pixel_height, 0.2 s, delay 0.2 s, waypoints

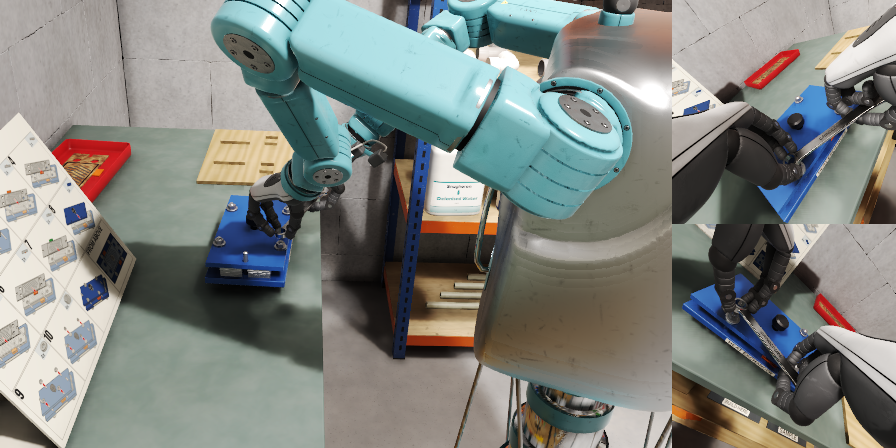R -11 564 1053, 0 100 1, -99 0 11, 0, tips 17 42 106, 20 51 108, 6 45 63. L -64 543 952, 9 97 25, 89 4 -46, 16, tips 15 -31 125, 24 -61 126, 6 -62 125. Base. Camera 635, 2 49 87, 100 -5 0

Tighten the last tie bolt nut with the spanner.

R314215064500504500501t501506497i501492495m500500500 L280234080504503497498t500498499i499501499m500502499 B500500500
